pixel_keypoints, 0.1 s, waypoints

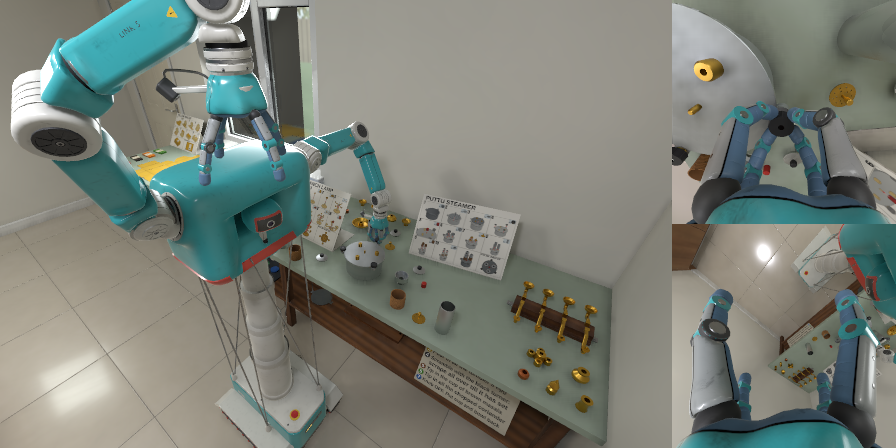R -138 -96 481, 0 83 55, 61 -44 66, 126, tips 0 -73 123, 72 0 123, 0 72 123, -72 0 123. L 196 70 1446, 1 84 55, -18 -54 82, 20, tips 0 14 123, 18 0 123, 0 -19 123, -15 0 122. Base. Camera 970, 0 -84 -55

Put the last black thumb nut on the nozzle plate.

R396280500369430500445387500t500500500i500500500m500500500r500500500 L542490503539520498541524507t501486492i476496486m504526485r517496490 B501500500
